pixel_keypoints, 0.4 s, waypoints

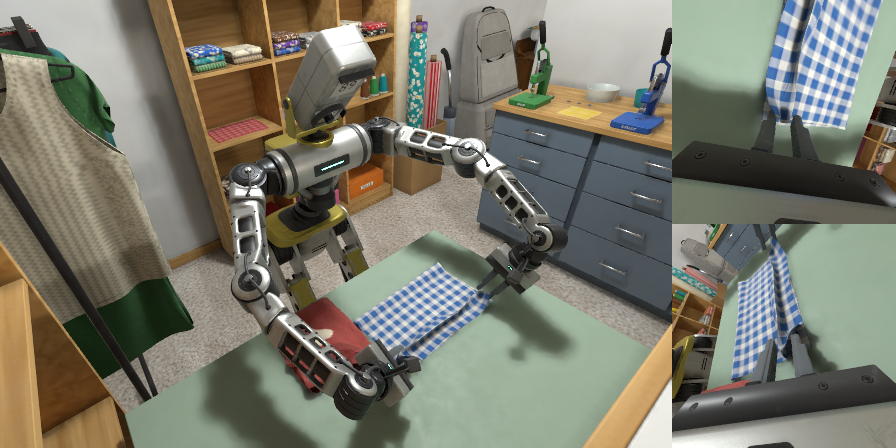R 145 288 814, 53 -2 85, 57 74 -35, 21. L 383 168 953, -38 66 65, -58 -72 38, 21. Base. Camera 1523, -7 -82 -57

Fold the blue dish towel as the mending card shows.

R535717456553688465567712459 L681532493648578485662594479
